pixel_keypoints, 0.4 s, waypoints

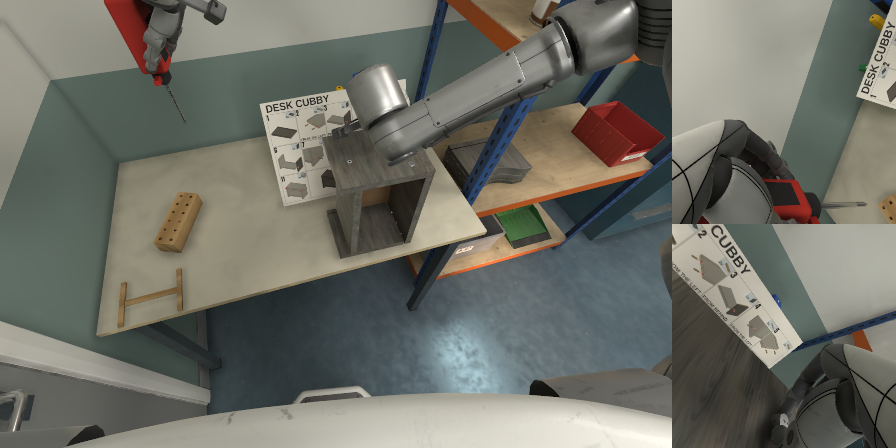R 142 -193 689, 47 44 77, 0 -87 50, 2, tips 18 38 122, 19 64 124, 7 48 70, -11 45 61. L -291 -275 508, -53 50 68, 4 82 -57, 35, tips 14 -24 134, 24 -76 136, 6 -76 135, -11 -75 131. Base. Head -5 56. Camera 1573, 0 -56 -83

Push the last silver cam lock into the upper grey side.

R543309500563372503562365498t499505499i501496498m500500500r500500500 L335139498318258507325239490t512449476i498529490m500514495r499508498 B500500500
